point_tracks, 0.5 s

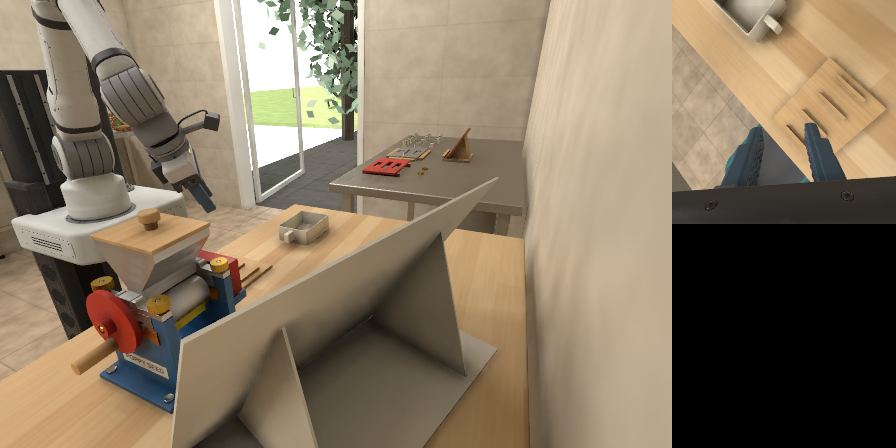R -257 -49 701, 23 65 73, 40 62 -68, 36. Base. Camera 1245, -2 -92 -39
0: (171.5, 150.1, 0.614)
1: (203.7, 190.3, 0.720)
2: (208.1, 206.5, 0.682)
base: (0.000, 0.000, 0.000)

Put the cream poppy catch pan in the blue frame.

0: (230.1, 183.1, 0.687)
1: (252.4, 207.8, 0.801)
2: (270.7, 214.8, 0.774)
